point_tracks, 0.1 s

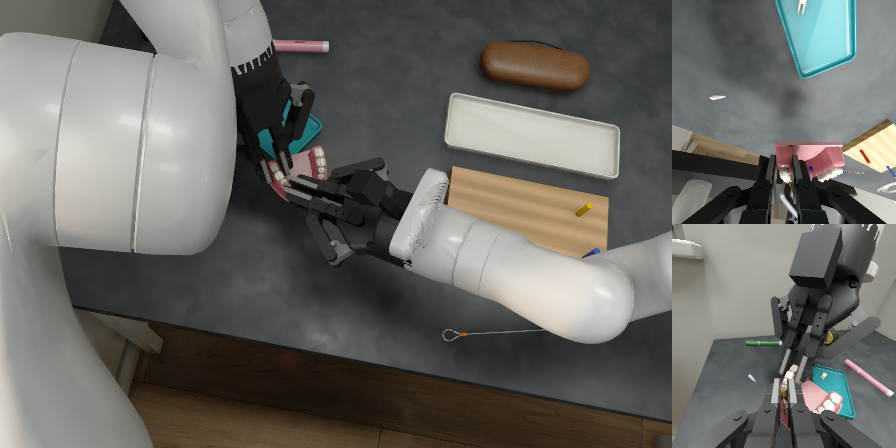R -31 -33 702, -84 -33 43, 45 -86 24, 6. L -73 -73 713, 17 66 73, 89 -42 17, 15. Camera 794, 9 -32 -94
0: (403.5, 228.5, 0.651)
1: (301.4, 202.9, 0.699)
2: (312.6, 182.6, 0.706)
10: (240.6, 68.2, 0.626)
11: (284.4, 151.9, 0.716)
12: (256.1, 164.2, 0.710)

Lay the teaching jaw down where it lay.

0: (405.7, 226.9, 0.644)
1: (303.7, 198.8, 0.693)
2: (312.1, 183.3, 0.698)
10: (240.5, 67.9, 0.626)
11: (278.4, 154.2, 0.715)
12: (262.1, 161.3, 0.711)
